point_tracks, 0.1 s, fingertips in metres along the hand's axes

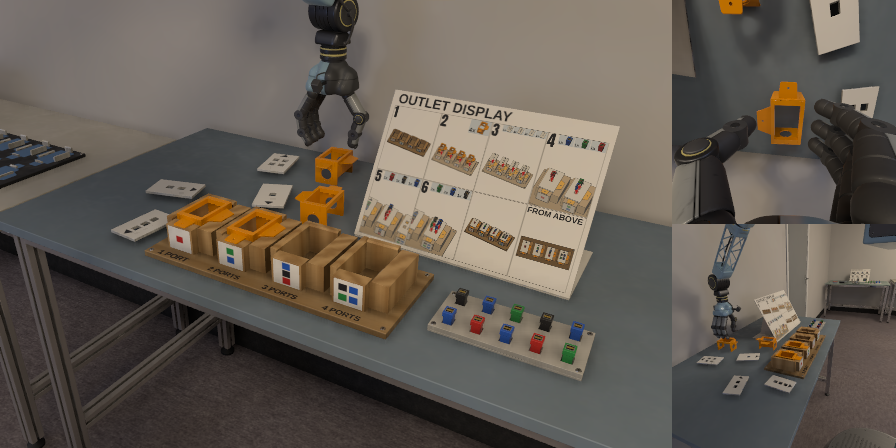R -7 -206 1419, -1 90 44, -90 -20 39, 75, tips 0 -51 176, 30 48 178, 0 48 178, -30 48 178. Camera 577, 1 -89 -46
0: (332.3, 83.7, 1.366)
1: (350.6, 137.8, 1.400)
2: (314.0, 132.1, 1.437)
3 thumb: (0.000, -0.051, 0.176)
4 index: (0.030, 0.048, 0.178)
5 middle: (0.000, 0.048, 0.178)
6 ring: (-0.030, 0.048, 0.178)

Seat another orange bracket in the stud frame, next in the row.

0: (334.8, 82.8, 1.379)
1: (353.3, 136.2, 1.415)
2: (316.7, 130.6, 1.452)
3 thumb: (0.000, -0.050, 0.176)
